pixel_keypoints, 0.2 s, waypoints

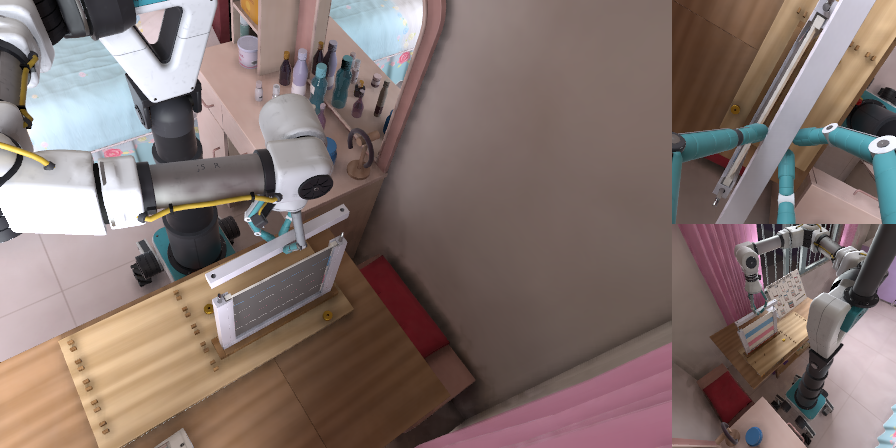R -105 28 868, -15 54 83, -55 -75 38, 20, tips 0 -23 199, 12 8 198, -8 8 199. Base. Camera 1109, 15 -54 -83

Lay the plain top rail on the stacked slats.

R453479497451540500445525494t500508498i500497500m503491498 B500500500
